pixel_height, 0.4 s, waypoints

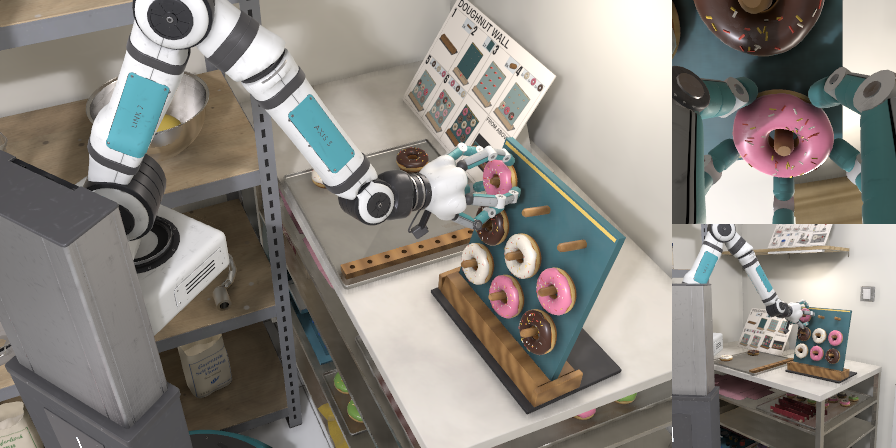R 242 845 1061, 88 23 42, -1 -87 50, 72, tips 0 -43 147, 39 -13 146, 26 35 147, -26 36 146, -42 -13 146. Base. Camera 1146, -2 66 75, 100 3 0

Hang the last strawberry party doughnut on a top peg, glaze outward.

R503180295500499502486t500502500i498501499m498497499r501499500l503501500 B500500500
